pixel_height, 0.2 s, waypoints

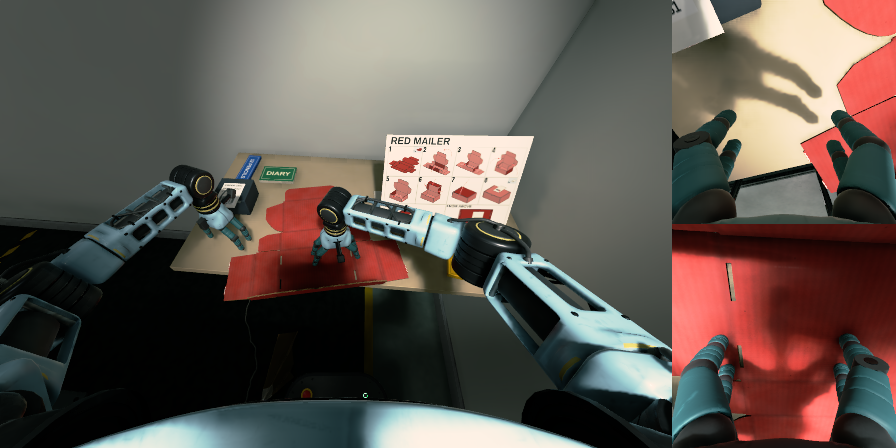R -2 602 352, 0 100 1, -98 0 -18, 112, tips 19 -66 131, 19 66 131, -19 66 131, -19 -66 131. L -332 571 398, 0 100 0, 92 -1 -38, 99, tips 19 57 132, 19 -58 131, -19 -58 131, -19 58 132. Base. Head 0 52. Camera 617, 0 79 61, 100 0 0

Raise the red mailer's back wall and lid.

R334255006499500500490t500503501i500497501m500500499r500505501 L228235044500498500501t500500500i500500500m500500500r500500500 B500500500
